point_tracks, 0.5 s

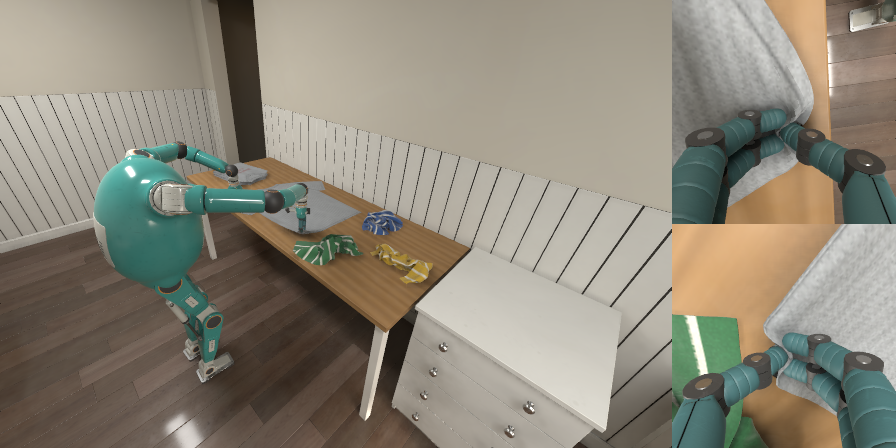R -184 32 1507, -4 85 52, 0 -52 85, 0, tips 0 -6 142, 12 7 144, -12 6 144. L -613 -109 1747, -3 85 52, -83 26 -49, 0, tips 0 6 142, 12 -6 144, -12 -7 144. Base. Camera 1666, 5 -85 -52
0: (300.3, 209.3, 1.444)
1: (300.6, 229.9, 1.498)
2: (301.0, 227.9, 1.515)
3: (0.000, -0.006, 0.142)
4: (0.012, 0.007, 0.144)
5: (-0.012, 0.006, 0.144)
10: (233.8, 187.9, 1.684)
11: (235.1, 206.0, 1.742)
12: (238.4, 205.2, 1.752)
13: (0.000, 0.006, 0.142)
14: (0.012, -0.006, 0.144)
15: (-0.012, -0.007, 0.144)
base: (0.000, 0.000, 0.000)

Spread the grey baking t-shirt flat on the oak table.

0: (300.4, 209.3, 1.444)
1: (300.7, 229.9, 1.498)
2: (301.0, 227.9, 1.515)
3: (0.000, 0.017, 0.128)
4: (0.012, -0.012, 0.135)
5: (-0.012, -0.012, 0.135)
10: (233.0, 186.5, 1.678)
11: (234.3, 204.6, 1.736)
12: (237.6, 203.9, 1.746)
13: (0.000, -0.016, 0.128)
14: (0.012, 0.012, 0.135)
15: (-0.012, 0.011, 0.135)
